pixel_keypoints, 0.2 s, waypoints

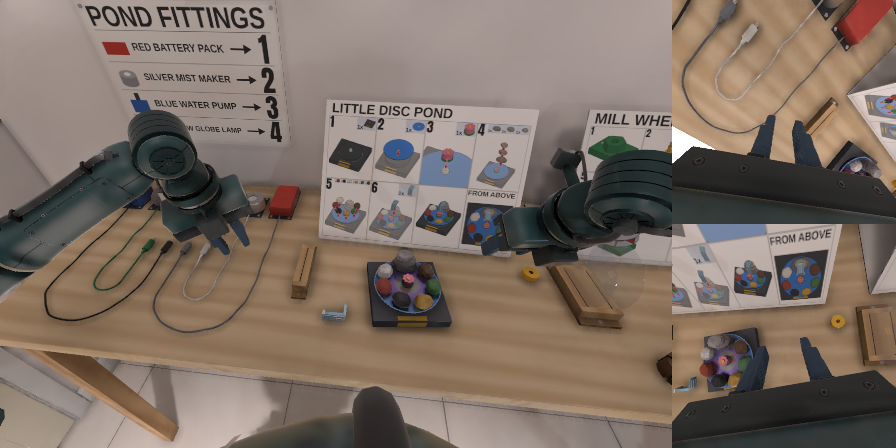R 272 38 464, -2 32 95, 100 -2 2, 45. L -176 32 495, 10 58 81, 90 -40 17, 25. Base. Camera 467, 0 -75 -66

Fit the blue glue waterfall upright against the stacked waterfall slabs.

R761487480676524489717525482 L374466507419527499395548492 B500500500
